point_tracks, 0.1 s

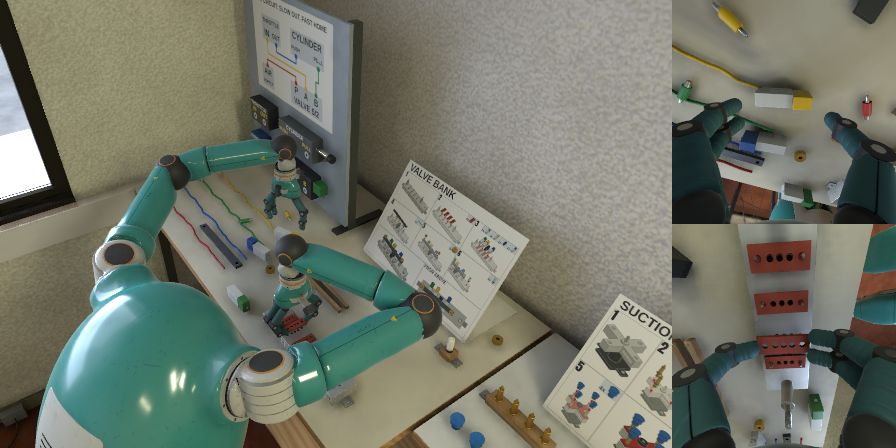R -98 244 1316, -1 80 60, -82 34 -47, 48, tips 0 -34 131, 12 31 131, -12 31 131. L -143 -15 1601, -3 80 60, 84 35 -43, 91, tips 0 55 145, 12 -54 146, -12 -53 147. Base. Camera 1048, 1 -79 -61
0: (292.3, 288.5, 1.244)
1: (305.9, 318.8, 1.332)
2: (281.8, 330.8, 1.300)
3: (0.000, -0.034, 0.131)
4: (0.012, 0.031, 0.131)
5: (-0.012, 0.031, 0.131)
10: (284.7, 183.2, 1.528)
11: (301.3, 224.4, 1.577)
12: (271.0, 211.3, 1.624)
13: (0.000, 0.055, 0.145)
14: (0.012, -0.054, 0.146)
15: (-0.012, -0.053, 0.147)
base: (0.000, 0.000, 0.000)

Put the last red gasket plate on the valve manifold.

0: (292.4, 288.5, 1.243)
1: (303.3, 320.1, 1.328)
2: (284.6, 329.4, 1.304)
3: (0.000, -0.030, 0.130)
4: (0.012, 0.028, 0.130)
5: (-0.012, 0.027, 0.130)
10: (284.8, 185.6, 1.533)
11: (301.5, 226.6, 1.582)
12: (271.4, 213.4, 1.630)
13: (0.000, 0.054, 0.145)
15: (-0.012, -0.054, 0.147)
